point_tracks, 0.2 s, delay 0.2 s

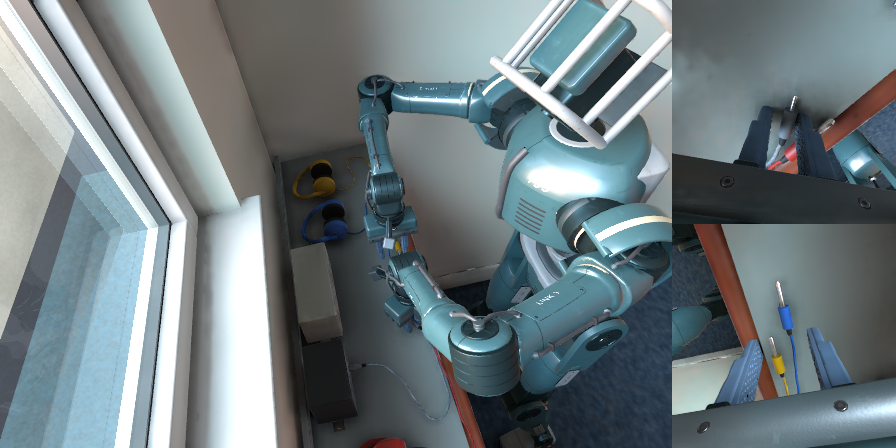R 136 64 1147, 15 65 74, -98 22 1, 44. L 173 221 1084, 17 65 74, 77 -56 31, 23. Base. Camera 986, -16 -65 -74
0: (388.6, 216.3, 1.058)
1: (405.4, 246.9, 1.147)
2: (378.9, 252.8, 1.148)
10: (409.3, 292.5, 0.995)
11: (419.1, 315.4, 1.091)
12: (405.2, 327.4, 1.078)
base: (0.000, 0.000, 0.000)

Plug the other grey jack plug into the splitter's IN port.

0: (388.6, 216.3, 1.058)
1: (405.4, 246.9, 1.147)
2: (378.9, 252.9, 1.148)
10: (409.3, 292.8, 0.996)
11: (415.4, 318.8, 1.088)
12: (409.0, 324.4, 1.082)
